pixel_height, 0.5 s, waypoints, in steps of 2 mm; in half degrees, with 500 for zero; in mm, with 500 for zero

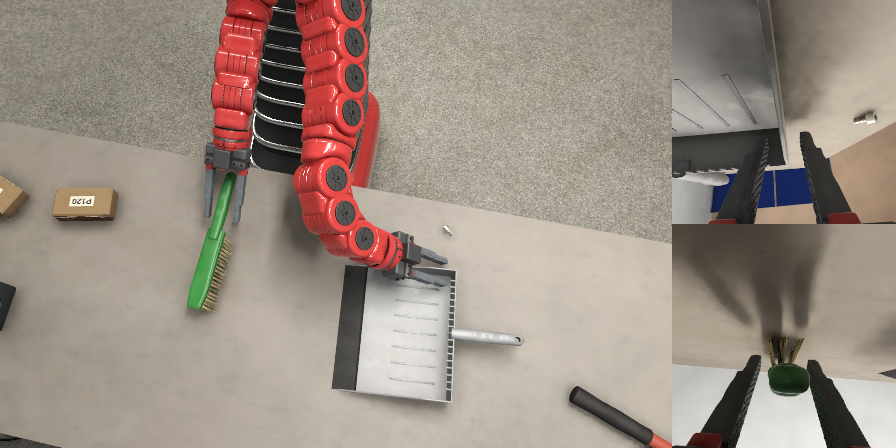R -244 970 379, -17 58 -80, 98 0 -20, 48. L 189 989 263, 76 64 -8, 11 -1 99, 33. Camera 1796, -1 94 34, 100 2 0

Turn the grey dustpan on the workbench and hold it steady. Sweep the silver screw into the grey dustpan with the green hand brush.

R221213413500500500452 L439270403499501500467
